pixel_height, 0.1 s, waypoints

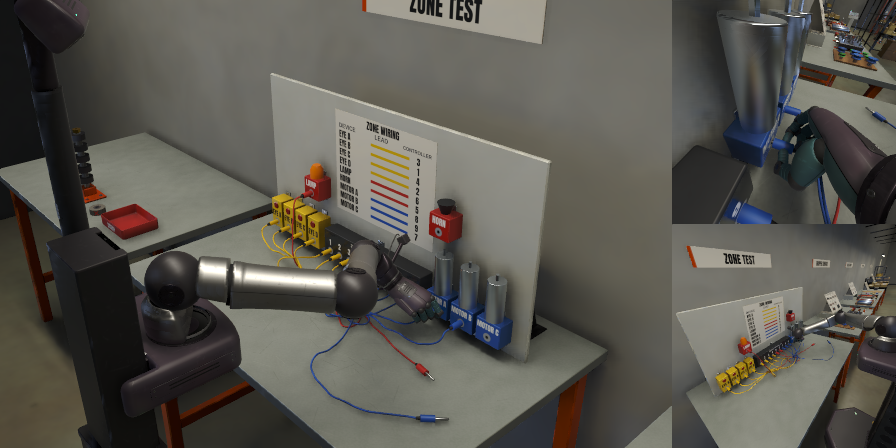R 220 1028 1526, 41 88 26, 64 -7 -77, 2, tips 17 34 106, 18 58 108, 7 45 63, -10 43 56, -22 42 51. Base. Camera 1077, -1 45 89, 100 2 0

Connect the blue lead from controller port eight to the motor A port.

R433313050500499500498t503520487i506478483m500500500r500500500l500500500 B500500500
